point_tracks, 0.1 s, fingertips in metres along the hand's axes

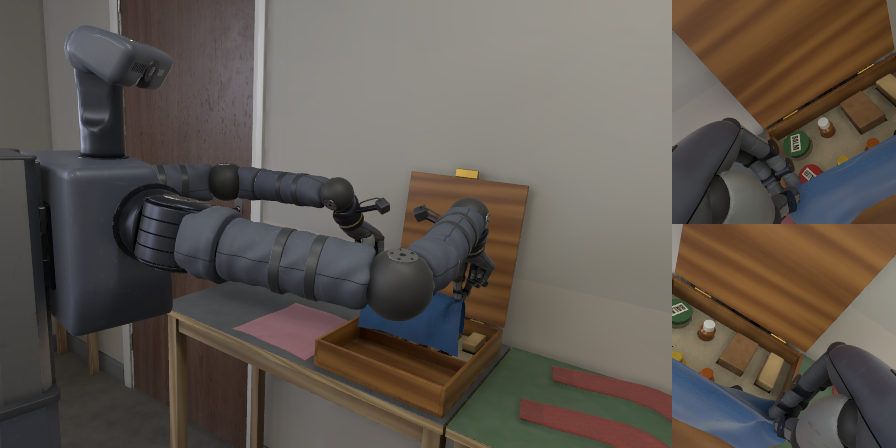R 257 151 1047, -17 94 29, 58 -15 80, 0, tips 10 45 123, 18 54 126, 4 57 124, -10 43 56, -22 42 51. L 86 113 1163, 6 99 14, -57 15 -80, 0, tips 17 -46 121, 23 -58 125, 5 -53 123, -10 -43 56, -22 -42 51. Base. Camera 564, 6 -97 -22
0: (470.0, 241.5, 1.012)
1: (453.9, 295.1, 1.039)
2: (457.5, 292.7, 1.055)
3 thumb: (0.010, 0.045, 0.123)
4 index: (0.018, 0.054, 0.126)
5 middle: (0.004, 0.057, 0.124)
6 ring: (-0.010, 0.043, 0.056)
7 little: (-0.022, 0.042, 0.051)
10: (369.1, 220.7, 1.146)
11: (369.3, 271.8, 1.155)
12: (373.7, 269.9, 1.171)
13 thumb: (0.017, -0.046, 0.121)
14 index: (0.023, -0.058, 0.125)
15 middle: (0.005, -0.053, 0.123)
16 ring: (-0.010, -0.043, 0.056)
17 little: (-0.022, -0.042, 0.051)
base: (0.000, 0.000, 0.000)

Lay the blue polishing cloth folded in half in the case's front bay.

0: (469.4, 247.5, 1.016)
1: (453.6, 300.8, 1.043)
2: (457.1, 298.2, 1.059)
3 thumb: (0.019, 0.071, 0.110)
4 index: (0.020, 0.035, 0.119)
5 middle: (0.005, 0.046, 0.119)
6 ring: (-0.010, 0.042, 0.056)
7 little: (-0.021, 0.041, 0.051)
10: (368.5, 226.1, 1.151)
11: (368.8, 277.0, 1.160)
12: (373.2, 275.0, 1.176)
13 thumb: (0.018, -0.064, 0.113)
14 index: (0.022, -0.045, 0.120)
15 middle: (0.006, -0.047, 0.119)
16 ring: (-0.010, -0.043, 0.055)
